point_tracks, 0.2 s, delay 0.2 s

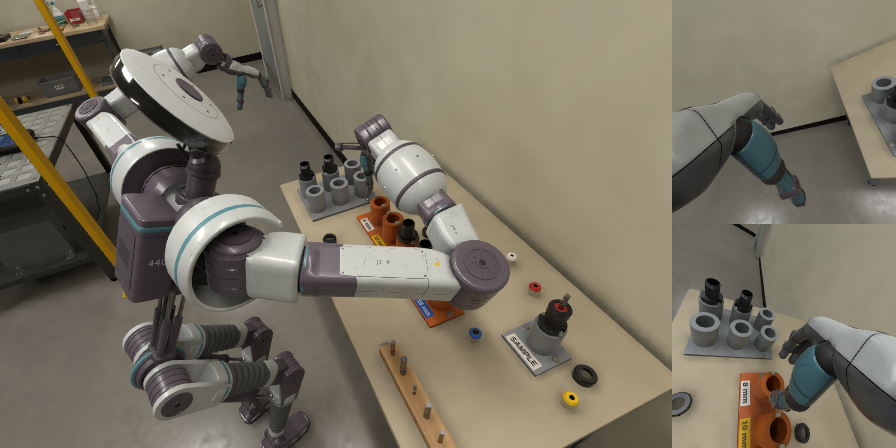R 116 -155 1185, 9 73 67, 14 -68 72, 62, tips 22 17 153, 34 99 154, 9 99 155. L -334 -512 1467, 10 73 68, -74 50 -44, 119, tips 22 14 152, 30 -130 154, 6 -130 154. Camera 916, -10 -73 -68
0: (369.0, 144.5, 1.104)
1: (369.1, 183.8, 1.155)
2: (370.7, 169.4, 1.214)
3: (0.022, 0.017, 0.153)
4: (0.034, 0.099, 0.154)
5: (0.009, 0.099, 0.155)
10: (246.0, 68.6, 1.386)
11: (239.2, 104.5, 1.436)
12: (267.7, 92.6, 1.497)
13: (0.022, 0.014, 0.152)
14: (0.030, -0.130, 0.154)
15: (0.006, -0.130, 0.154)

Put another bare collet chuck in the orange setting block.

0: (350.8, 131.4, 1.167)
1: (351.8, 169.2, 1.219)
2: (354.1, 156.0, 1.278)
3: (0.021, 0.016, 0.153)
10: (245.9, 68.5, 1.386)
11: (239.2, 104.5, 1.436)
12: (267.7, 92.5, 1.497)
